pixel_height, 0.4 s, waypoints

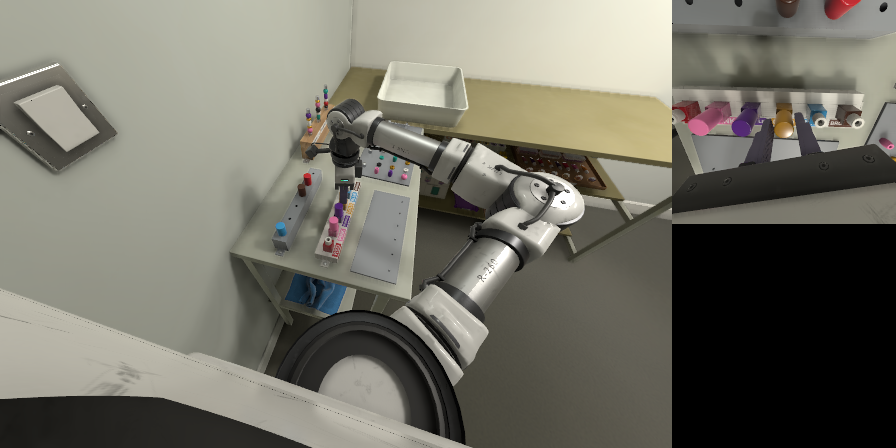R 21 464 463, 0 100 0, 1 0 100, 30. Camera 543, 0 79 61, 100 0 0

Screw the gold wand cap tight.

R342194078500455500487
